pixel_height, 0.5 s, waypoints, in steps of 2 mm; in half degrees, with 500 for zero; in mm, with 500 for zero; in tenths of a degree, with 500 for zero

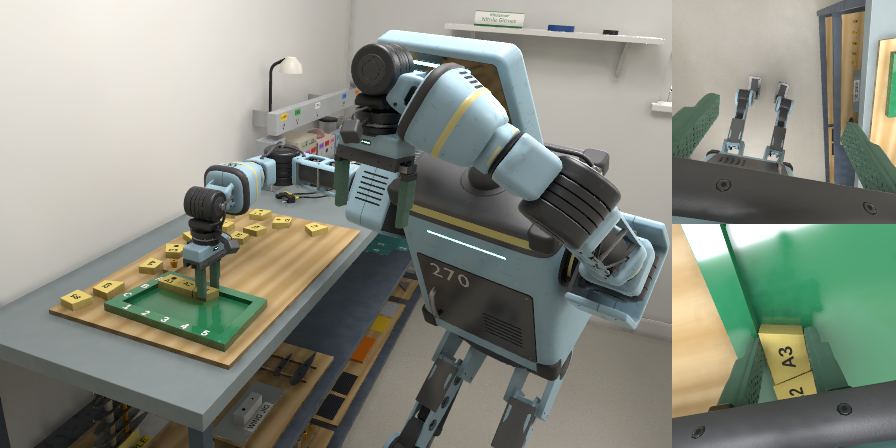R -259 627 1130, 0 100 0, -42 0 -91, 37. L 70 288 797, 0 100 -1, -74 0 68, 110. Base. Camera 1513, 2 37 93, 100 -6 0

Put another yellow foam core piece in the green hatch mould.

R207285446500500500512 L369207613 B500500500
